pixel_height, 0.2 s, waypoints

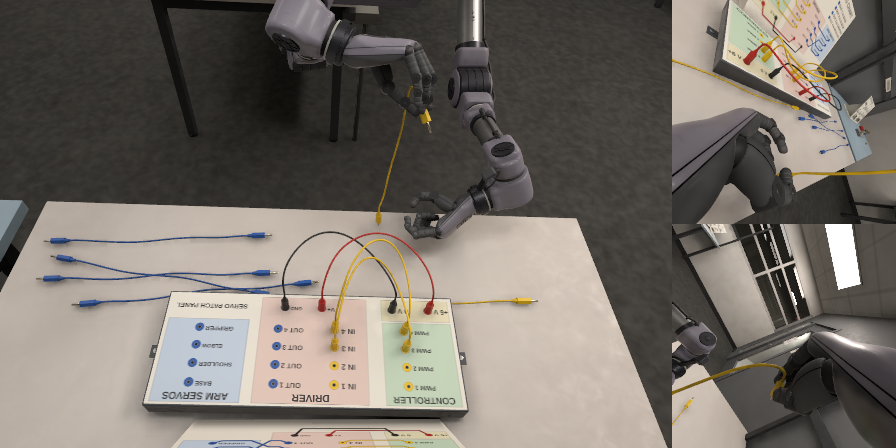R 147 443 573, 52 69 -51, 84 -52 16, 0, tips 15 39 124, 21 58 127, 5 49 122, -11 48 122, -28 49 109. L 182 751 616, -91 15 38, 27 -47 84, 9, tips 15 -29 109, 22 -64 110, 5 -43 74, -11 -40 66, -27 -37 59. Base. Camera 839, 3 79 61, 100 -4 0

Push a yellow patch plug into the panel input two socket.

R417108391500500500500t506523491i498475489m500500500r500500500l500500500 L406210088500500500501t500500500i500499500m500500499r500500500l500500500 B500500500
